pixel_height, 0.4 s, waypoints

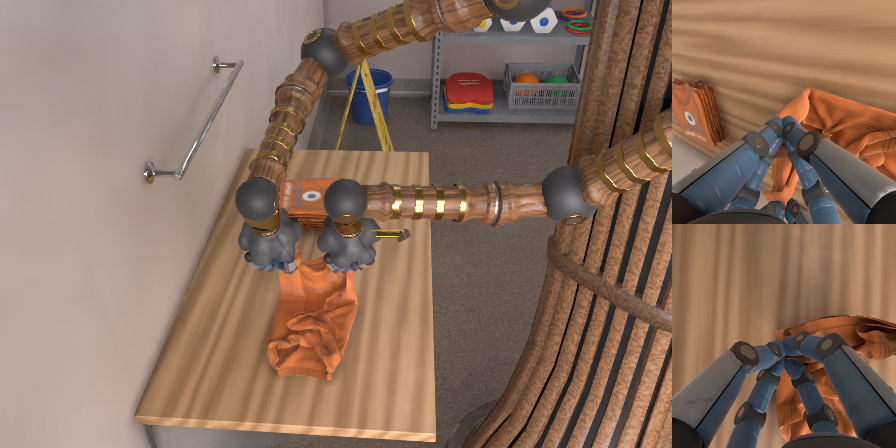R -154 933 1198, 4 88 48, 65 34 -68, 0, tips 0 -8 180, 13 -3 177, -1 11 178, -9 1 181. L 8 932 1184, 4 88 48, 65 34 -68, 1, tips 0 7 182, 8 -3 183, 1 -14 179, -10 -2 181. Base. Camera 1080, -2 57 82, 100 3 0

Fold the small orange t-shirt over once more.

R276272137517500498499t500527482i469503477m501466475r537498470 L350275136518500498499t500469480i457503469m500534476r539502470 B500500500
